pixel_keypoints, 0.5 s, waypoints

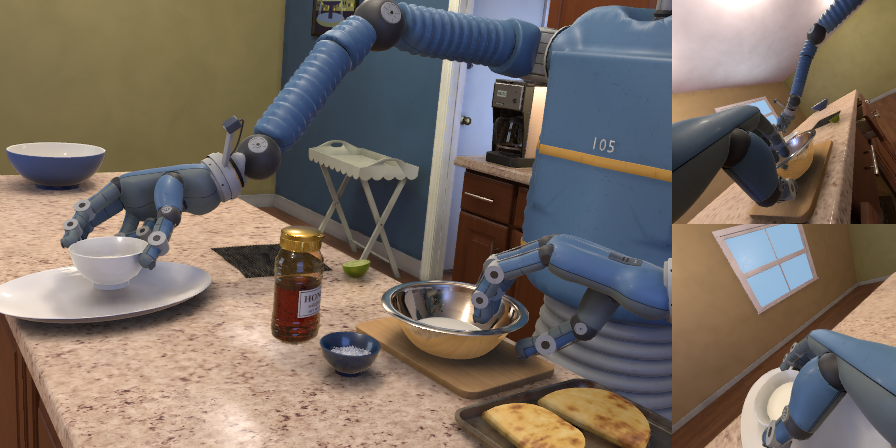R -364 39 1175, -31 71 -63, -94 -14 31, 112, tips 26 -1 198, 42 138 200, 11 134 199, -19 69 90. L 250 142 1042, -63 63 46, 64 75 -17, 48, tips 27 -38 198, 37 -112 200, 7 -112 199, -22 -113 193. Camera 1352, 7 -97 -24

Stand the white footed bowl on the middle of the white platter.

R311479505304566507244547504t501510501i500496500m500494499r500500500 L738572500688673501658621500t500500500i500500500m500500500r500499500
